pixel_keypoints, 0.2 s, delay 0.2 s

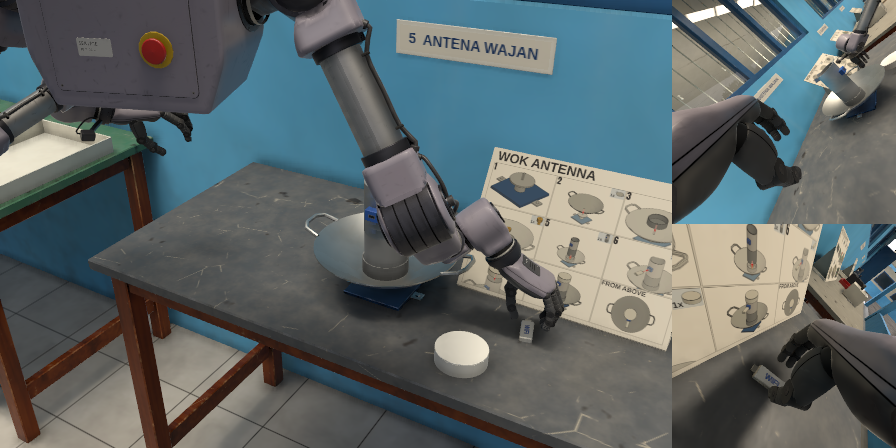R 366 171 1357, 1 87 48, 98 9 -20, 38, tips 15 20 124, 23 73 125, 5 74 125, -13 74 122, -34 74 110. L -341 -172 1504, 48 58 65, -85 49 18, 49, tips 15 -15 124, 23 -79 125, 5 -79 125, -14 -79 122, -35 -80 109. Base. Camera 1642, -2 -87 -49

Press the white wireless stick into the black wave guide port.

R695572512674647511702653512t500499500i500499500r500500500l501500500 L300318500324390500352363500t500500500r500500500l500500500 B500500500
